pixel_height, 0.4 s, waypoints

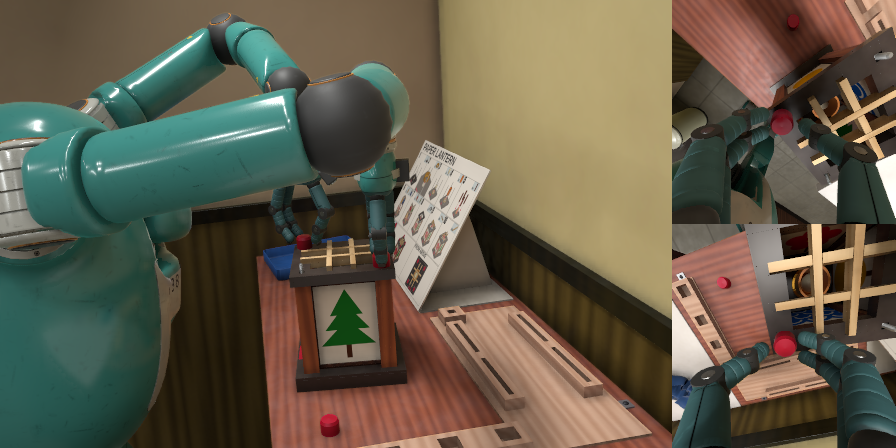R 42 295 881, -1 100 0, 10 0 100, 31, tips 0 -25 146, 12 23 146, -12 23 146. L -78 296 1001, 0 100 1, 79 0 -61, 31, tips 0 24 145, 12 -24 146, -12 -24 146. Base. Camera 506, -2 27 96, 100 9 0

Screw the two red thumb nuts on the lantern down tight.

R381249210501389500501t500500500i500500500m500500500 L304233209499389499501t500500500i500500500m500500500 B500500500
